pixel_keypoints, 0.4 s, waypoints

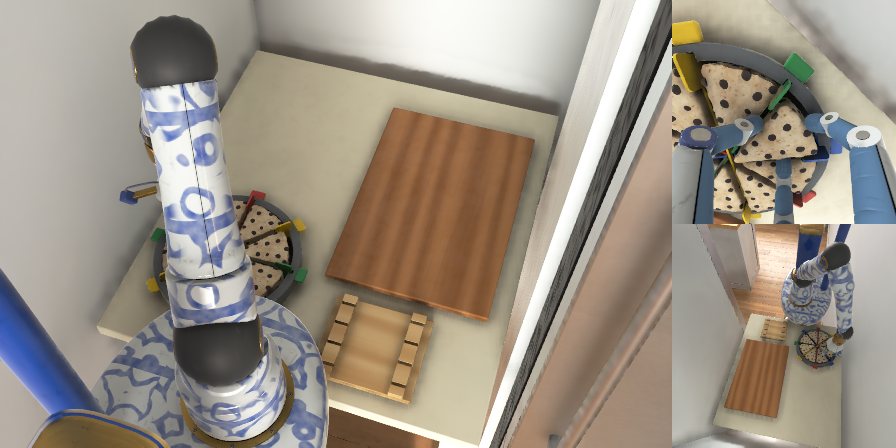R -254 -2 1381, 3 58 82, 19 -80 56, 50, tips 0 -33 146, 29 16 147, -28 16 146. Base. Camera 1167, -3 -58 -82

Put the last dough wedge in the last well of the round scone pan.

R345433501353514504362476498t500504499i494496498m505498499 B500500500
